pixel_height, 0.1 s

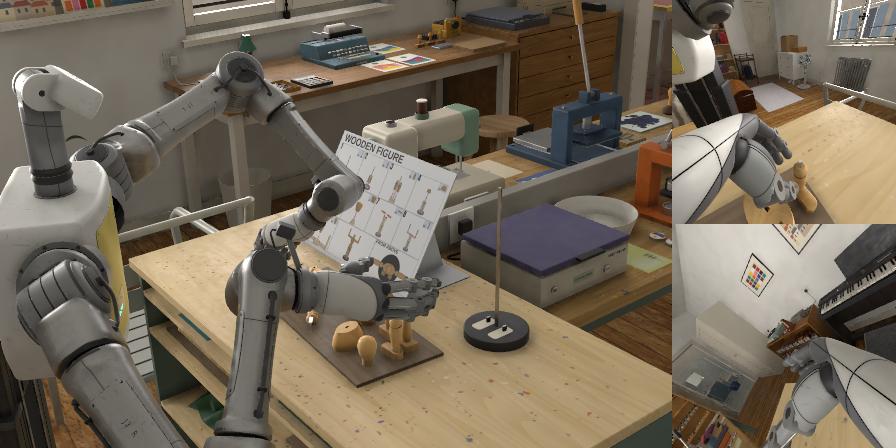R 66 612 1190, 62 15 77, 76 15 -63, 104, tips 9 -10 133, 25 112 135, 7 113 135, -11 113 131. L -175 842 1745, -16 87 47, 95 0 32, 33, tips 14 -26 135, 26 -74 136, 7 -75 135, -11 -43 71. Base. Camera 939, -2 40 91, 100 5 0

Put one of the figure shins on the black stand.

R398272327500500500500t500500500i500500500r500500500 L274259082500500500499t500499500i500500500m500501500r500500500 B500500500
